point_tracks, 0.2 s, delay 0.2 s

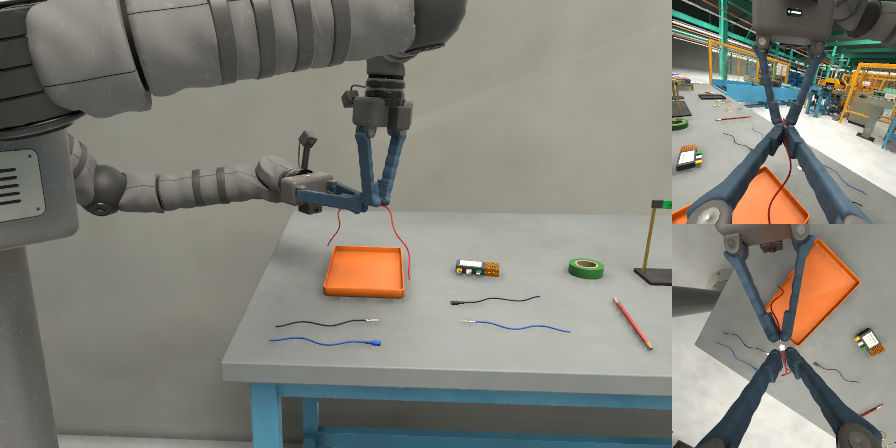R 67 -43 943, -6 97 23, 72 -12 69, 7. L 39 -37 975, 66 22 -72, -75 19 -63, 0. Camera 406, 0 -96 -29
0: (381.3, 123.5, 0.915)
1: (370.1, 197.5, 0.934)
2: (380.9, 196.1, 0.952)
10: (313.1, 189.2, 1.061)
11: (353.3, 202.6, 0.968)
12: (361.7, 200.6, 0.981)

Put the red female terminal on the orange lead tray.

0: (380.6, 123.5, 0.914)
1: (365.5, 198.0, 0.928)
2: (383.5, 195.5, 0.959)
10: (313.6, 189.2, 1.060)
11: (353.8, 202.7, 0.968)
12: (362.3, 200.7, 0.980)
